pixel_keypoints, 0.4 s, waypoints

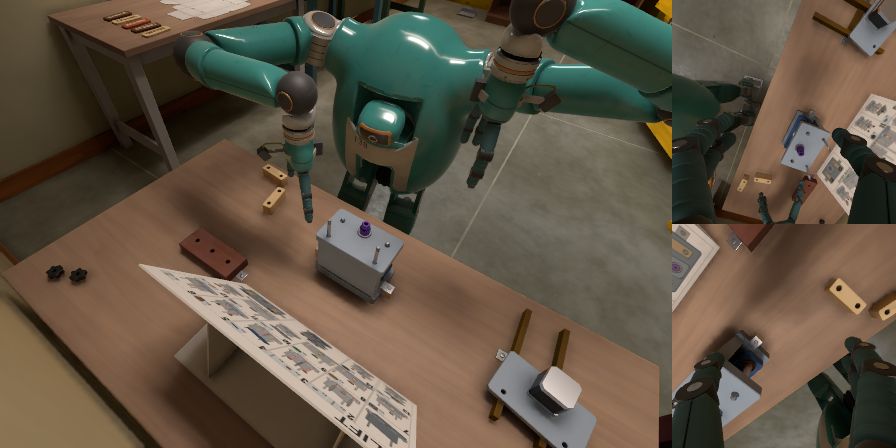R -78 -73 746, -4 65 76, -26 -74 62, 126, tips 0 -76 145, 12 74 147, -12 74 147. L 243 -120 585, -6 65 75, -24 72 -65, 107, tips 0 63 145, 12 -62 146, -12 -62 146. Base. Camera 682, 6 -65 -75

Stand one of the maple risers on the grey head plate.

R463386500472483503459421498t500500500i500500500m500500500 L664302501635433497634368503t500501500i500500500m500500500 B469553436
